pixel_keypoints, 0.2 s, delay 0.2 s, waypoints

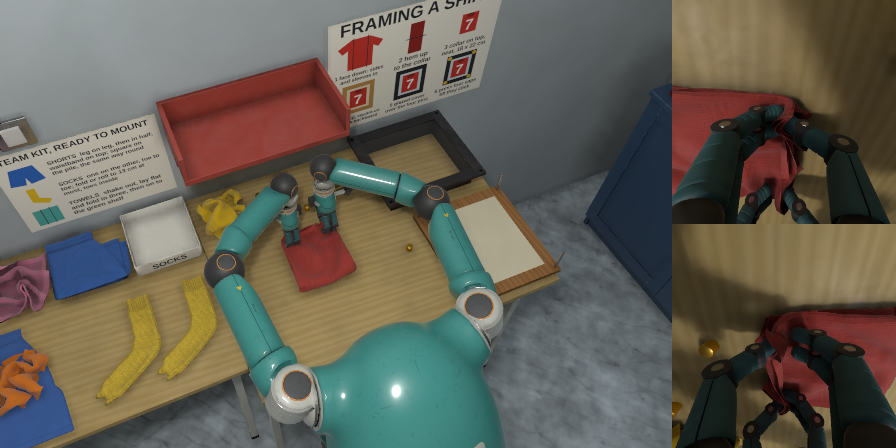R -33 -1 1791, 0 63 77, 43 70 -57, 15, tips 0 -16 145, 12 16 146, -12 15 146. L -137 42 1778, -1 59 80, -40 -74 54, 0, tips 0 6 142, 12 -8 145, -12 -9 145. Base. Camera 1491, 1 -59 -81

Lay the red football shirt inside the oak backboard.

R487457501484489503491505499t500492501i500507500m500508500 L450482500t500484491i500514494m500514493 B499500500
